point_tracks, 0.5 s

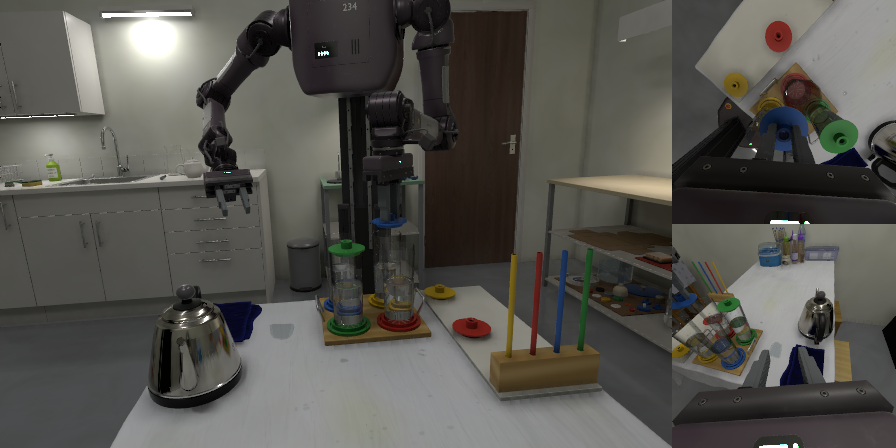R -230 -35 917, 36 67 -65, -92 13 -38, 40. L 112 -21 825, 5 98 21, -69 19 -70, 21. Base. Camera 395, -4 -97 -22
0: (225.6, 176.5, 0.995)
1: (248.0, 206.2, 0.928)
2: (221.6, 209.2, 0.906)
10: (387.4, 154.2, 0.800)
11: (382.9, 214.6, 0.811)
12: (394.7, 211.2, 0.839)
base: (0.000, 0.000, 0.000)

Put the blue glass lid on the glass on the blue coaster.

0: (225.5, 176.6, 0.995)
1: (247.8, 206.3, 0.928)
2: (221.5, 209.2, 0.906)
10: (349.8, 156.8, 0.803)
11: (348.0, 215.9, 0.824)
12: (355.8, 214.4, 0.835)
